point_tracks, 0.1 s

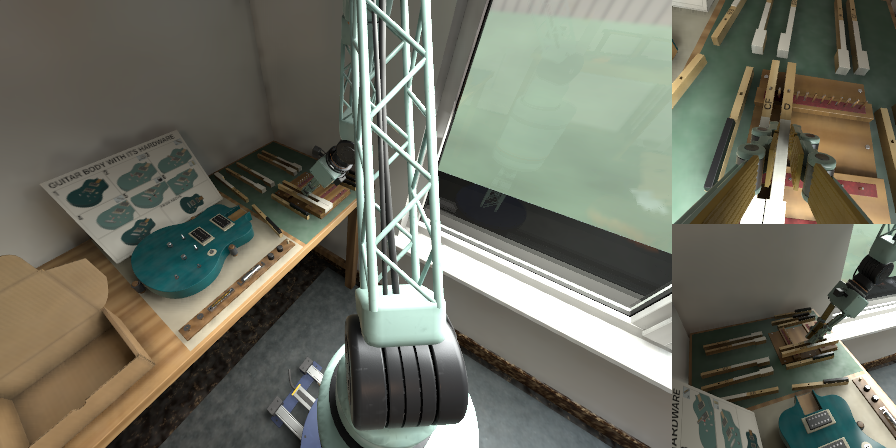R -109 -137 1058, -48 28 83, 60 -58 55, 14. Base. Camera 1577, 0 -70 -72
0: (320.7, 175.9, 0.958)
1: (304.9, 190.9, 1.049)
2: (310.4, 186.5, 1.067)
base: (0.000, 0.000, 0.000)

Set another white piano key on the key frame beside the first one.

0: (320.7, 175.7, 0.959)
1: (304.0, 191.6, 1.046)
2: (311.2, 186.0, 1.070)
